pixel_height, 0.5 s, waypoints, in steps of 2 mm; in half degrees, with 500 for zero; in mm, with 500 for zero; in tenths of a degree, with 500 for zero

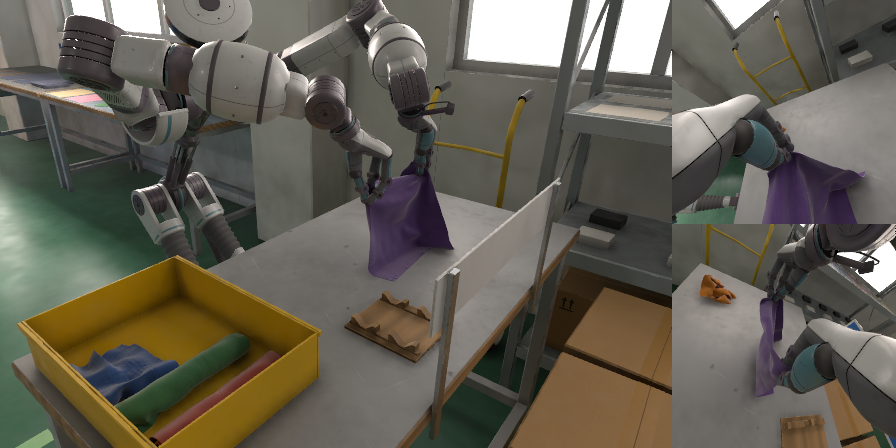R 75 405 1036, 1 100 0, 89 0 46, 0, tips 20 52 153, 30 64 155, 7 58 153. L 230 406 1235, 0 100 0, -36 0 -93, 0, tips 19 -51 153, 32 -63 155, 5 -62 154. Base. Camera 1465, 0 42 91, 100 -1 0

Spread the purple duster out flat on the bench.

R349207506501494501500t505528488i499478491m500494496 L404179506500516501500t506469487i496522490m501509495 B500500500
